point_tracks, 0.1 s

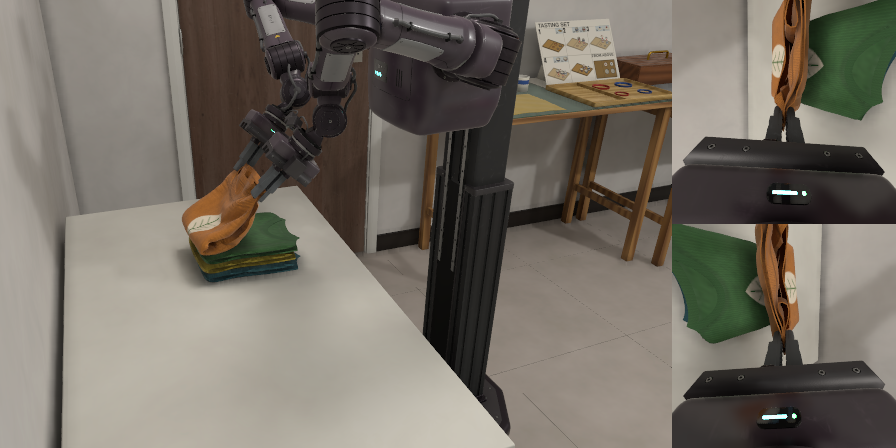R -211 -125 1375, -58 82 -4, -67 -50 -56, 5. L -156 -62 1252, -69 70 20, 66 50 56, 5. Base. Camera 685, 1 -90 -44
0: (271.8, 123.8, 1.380)
1: (244.7, 170.2, 1.382)
2: (236.5, 164.1, 1.368)
10: (298.3, 149.8, 1.229)
11: (263.0, 195.6, 1.259)
12: (254.0, 189.1, 1.245)
base: (0.000, 0.000, 0.000)

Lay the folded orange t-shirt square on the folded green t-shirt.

0: (280.2, 131.9, 1.396)
1: (252.7, 177.3, 1.396)
2: (245.1, 171.6, 1.384)
10: (307.1, 158.2, 1.245)
11: (271.4, 202.8, 1.274)
12: (263.2, 196.8, 1.261)
